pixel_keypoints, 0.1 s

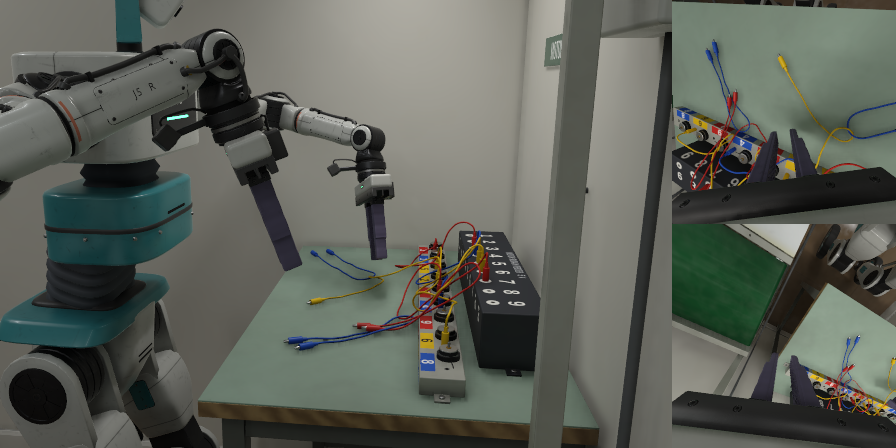R -61 41 808, 33 90 29, -22 -22 95, 22. L 94 66 1378, 8 99 -12, -25 14 96, 22. Base. Camera 1251, 1 -97 -22

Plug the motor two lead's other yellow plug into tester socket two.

R418417500 L533468502522548497532547498 B500500500
